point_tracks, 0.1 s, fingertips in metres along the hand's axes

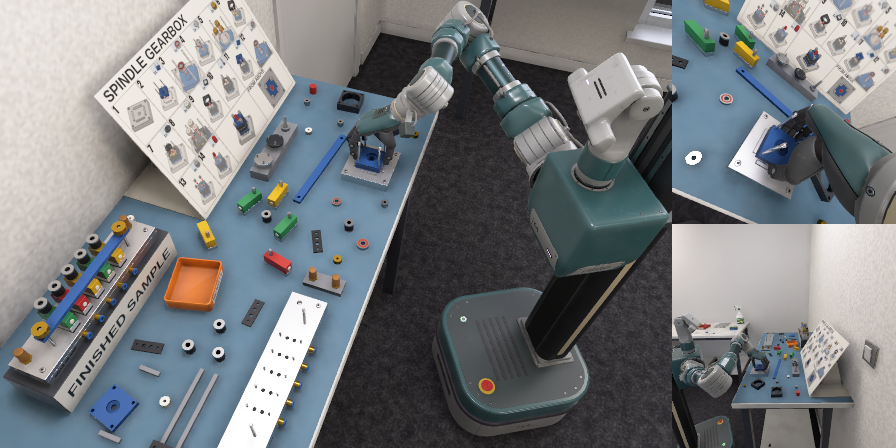R 80 -154 1222, -1 64 77, -95 -25 20, 53, tips 15 12 125, 21 80 126, 4 80 125, -12 80 122, -27 76 109. Base. Camera 915, 0 -61 -79
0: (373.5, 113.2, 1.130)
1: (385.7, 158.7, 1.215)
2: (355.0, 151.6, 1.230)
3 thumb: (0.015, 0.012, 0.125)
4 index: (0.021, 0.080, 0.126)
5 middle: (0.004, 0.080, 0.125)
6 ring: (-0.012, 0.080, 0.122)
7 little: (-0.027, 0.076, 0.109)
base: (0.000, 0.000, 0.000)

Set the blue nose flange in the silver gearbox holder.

0: (373.2, 113.7, 1.131)
1: (382.5, 158.4, 1.218)
2: (358.1, 152.9, 1.229)
3 thumb: (0.015, 0.023, 0.124)
4 index: (0.021, 0.075, 0.125)
5 middle: (0.004, 0.076, 0.124)
6 ring: (-0.012, 0.079, 0.122)
